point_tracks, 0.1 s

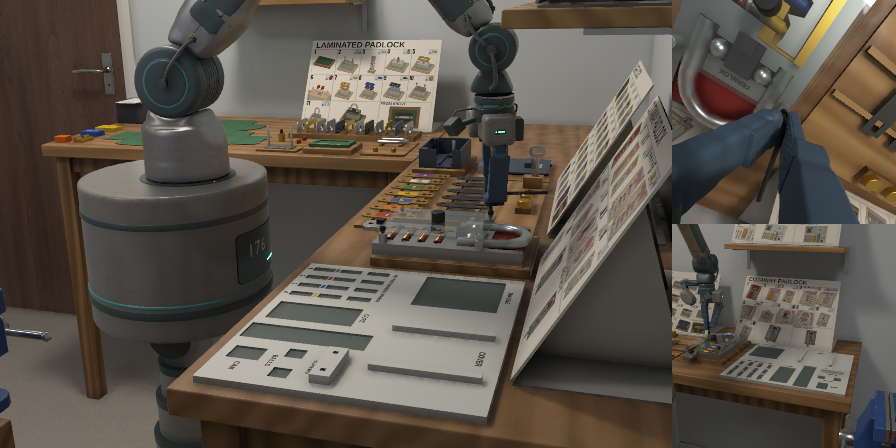R 264 -41 1310, 6 95 29, 3 -29 95, 4. Base. Camera 423, -3 -96 -29
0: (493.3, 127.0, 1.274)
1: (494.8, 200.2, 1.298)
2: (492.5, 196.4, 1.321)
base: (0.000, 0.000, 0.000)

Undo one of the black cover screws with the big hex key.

0: (492.1, 127.7, 1.275)
1: (495.8, 200.0, 1.304)
2: (488.5, 197.3, 1.321)
